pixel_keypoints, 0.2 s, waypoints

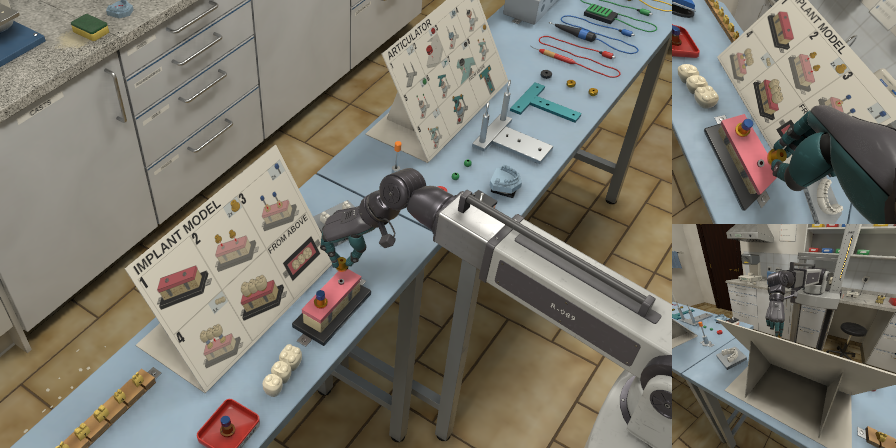R 12 73 1636, 1 70 72, -98 -12 12, 10, tips 14 33 121, 24 59 122, 6 58 122, -8 29 64, -17 31 56. Base. Camera 2227, -1 -70 -71

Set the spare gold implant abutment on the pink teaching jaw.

R505493502509557503499555502t503511496i499493498m500496498r500500499l500500501 B500500500
